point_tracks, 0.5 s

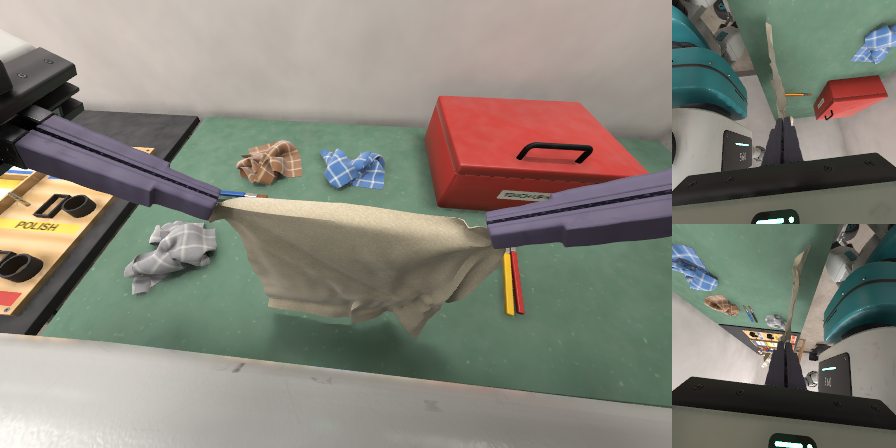R 142 4 197, -81 20 55, -20 80 -57, 2. L -123 -22 215, 83 35 44, 3 -81 59, 2. Base. Head 6 54. Camera 1269, 0 -58 -81
0: (766.2, 187.0, 0.130)
1: (501.7, 217.2, 0.203)
2: (507.2, 238.2, 0.191)
10: (13.5, 130.4, 0.163)
11: (204.9, 190.8, 0.221)
12: (196.2, 208.5, 0.209)
base: (0.000, 0.000, 0.000)
head: (0.101, 0.949)

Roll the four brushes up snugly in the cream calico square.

0: (635.7, 173.3, 0.185)
1: (467.8, 210.1, 0.265)
2: (470.4, 224.4, 0.254)
10: (109.0, 135.3, 0.216)
11: (238.1, 190.6, 0.284)
12: (233.1, 203.2, 0.272)
